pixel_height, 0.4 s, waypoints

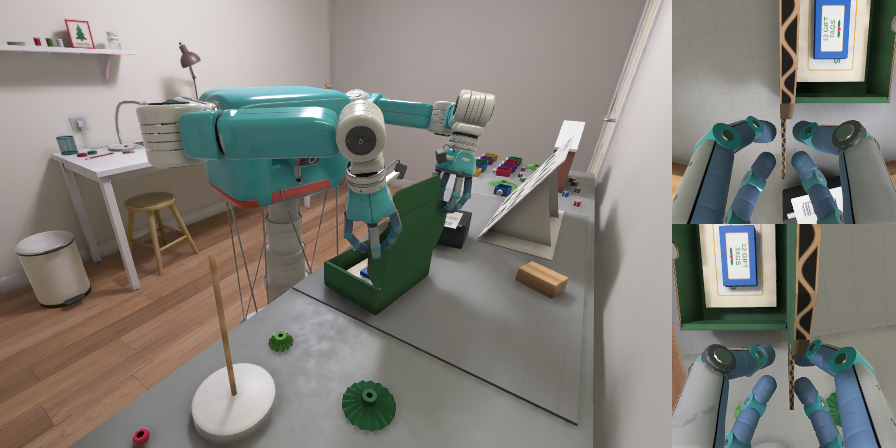R 73 286 521, 17 96 20, 3 20 -98, 25, tips 0 -18 123, 18 0 123, 0 20 123, -18 0 123. L 249 282 698, -19 97 -17, -98 -19 -1, 24, tips 0 18 123, 17 0 123, 0 -19 123, -18 0 123. Base. Camera 464, 1 43 90, 100 -2 0

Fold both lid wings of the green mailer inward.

R373244177500500500489t500506500i492500500m500494500r508500500 L443205182500500500487t500494500i492500500m500508500r509500500
